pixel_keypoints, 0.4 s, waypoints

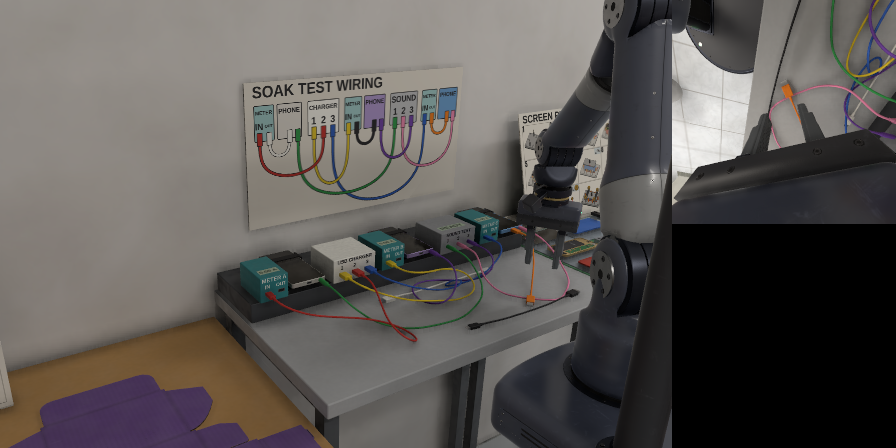R 404 69 1239, -2 93 36, -90 -17 39, 40. Base. Camera 591, 1 -94 -35

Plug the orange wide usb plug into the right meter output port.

R711478501719568502687560500 B500500500
